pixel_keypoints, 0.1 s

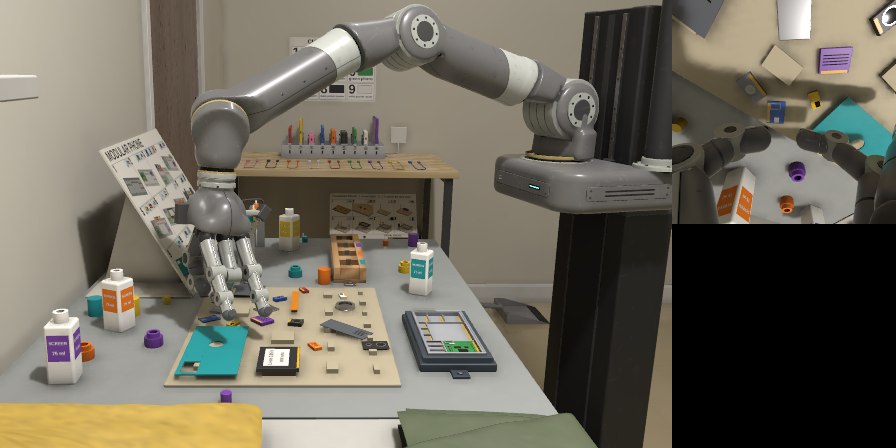R -202 118 1080, -8 99 12, 60 15 -79, 24, tips 0 -25 158, 30 120 161, 0 22 160, -30 122 159. Camera 407, 2 -97 -23

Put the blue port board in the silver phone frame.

R372504503361607506373619502t500501500i500504496m500500500r500504497
